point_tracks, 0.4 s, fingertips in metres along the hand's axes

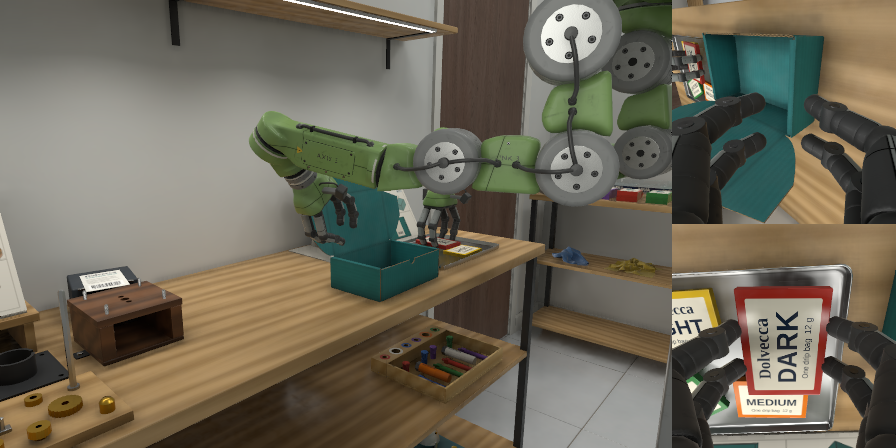R 279 42 1322, 1 98 21, -72 15 -68, 64, tips 18 -40 146, 18 40 146, -18 40 146, -18 -40 146. L 8 12 1009, 45 65 61, -52 75 -41, 30, tips 18 23 147, 18 -23 147, -18 -23 147, -18 23 147. Base. Camera 377, -1 -98 -20
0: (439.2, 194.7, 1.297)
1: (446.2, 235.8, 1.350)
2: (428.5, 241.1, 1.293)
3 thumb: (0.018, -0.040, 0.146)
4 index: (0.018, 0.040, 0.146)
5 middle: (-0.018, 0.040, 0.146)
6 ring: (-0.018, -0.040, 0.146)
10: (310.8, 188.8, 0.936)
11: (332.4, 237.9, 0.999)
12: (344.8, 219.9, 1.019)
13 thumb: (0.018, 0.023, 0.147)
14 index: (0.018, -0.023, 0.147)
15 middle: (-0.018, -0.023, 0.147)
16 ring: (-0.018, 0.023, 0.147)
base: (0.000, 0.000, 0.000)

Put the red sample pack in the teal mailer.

0: (423.5, 179.5, 1.224)
1: (429.7, 223.9, 1.273)
2: (414.8, 228.3, 1.224)
3 thumb: (0.018, -0.029, 0.145)
4 index: (0.018, 0.024, 0.144)
5 middle: (-0.018, 0.023, 0.144)
6 ring: (-0.018, -0.023, 0.144)
10: (310.9, 188.8, 0.936)
11: (332.4, 237.9, 0.999)
12: (344.9, 219.9, 1.019)
15 middle: (-0.018, -0.023, 0.146)
16 ring: (-0.018, 0.024, 0.147)
